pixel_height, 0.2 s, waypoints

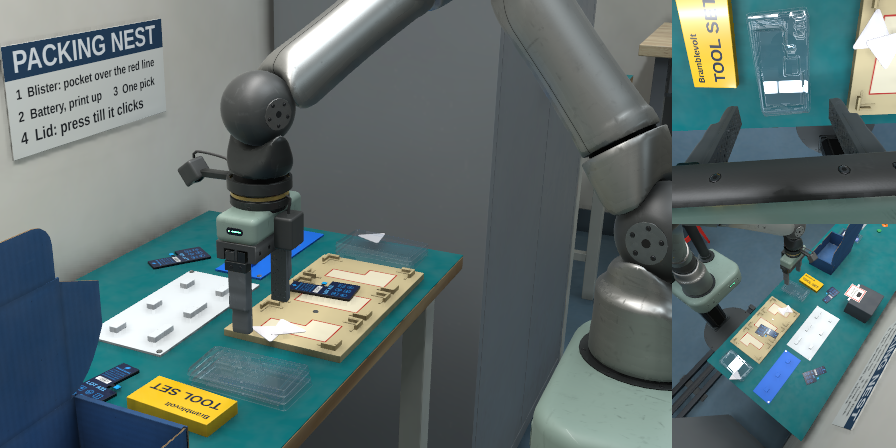R -78 424 907, 0 100 0, 39 0 92, 80. Camera 527, 0 34 94, 100 -1 0

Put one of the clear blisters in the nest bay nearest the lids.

R262320085500499500500
